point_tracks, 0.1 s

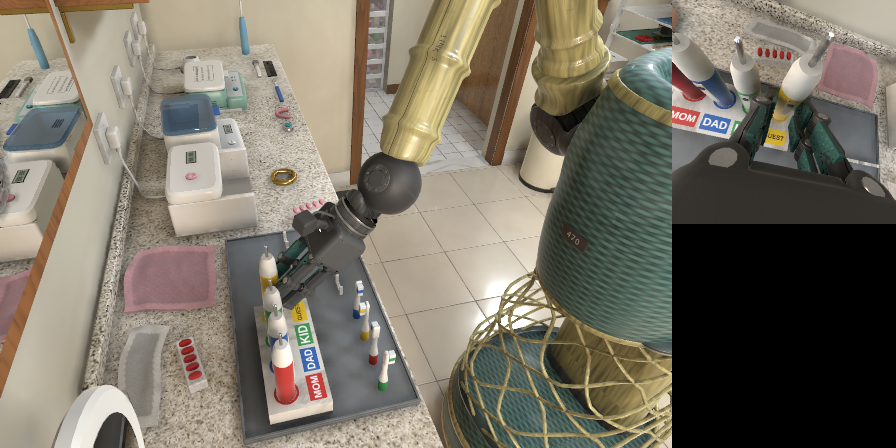R -81 96 702, -67 66 35, -23 -62 75, 25. Camera 1428, 1 -77 -63
0: (334.1, 234.8, 0.661)
1: (284.1, 296.7, 0.685)
2: (279.9, 275.4, 0.719)

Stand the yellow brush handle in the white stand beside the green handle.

0: (334.5, 237.9, 0.664)
1: (283.4, 293.4, 0.697)
2: (281.5, 283.7, 0.713)
